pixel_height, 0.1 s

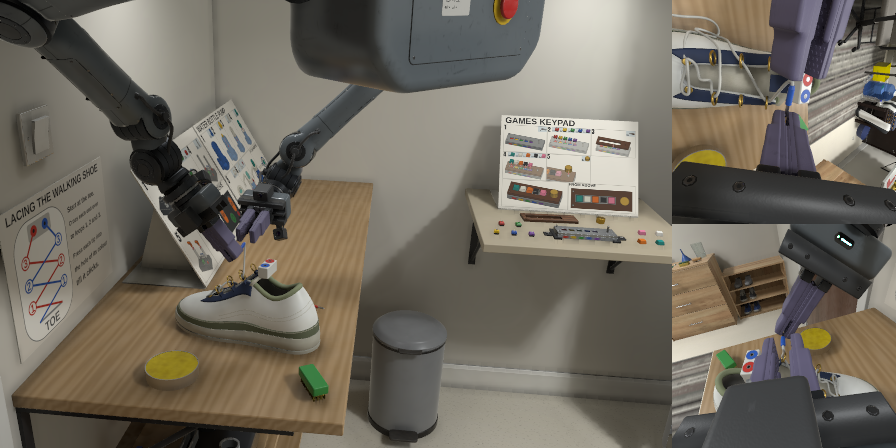R -153 452 1106, -24 20 -95, -97 0 25, 16. L -172 464 1046, 62 78 -6, 73 -60 -33, 2. Base. Camera 648, 1 36 93, 100 -3 0

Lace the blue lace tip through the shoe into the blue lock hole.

R246232196500500500497 L232251184500500500499 B500500500
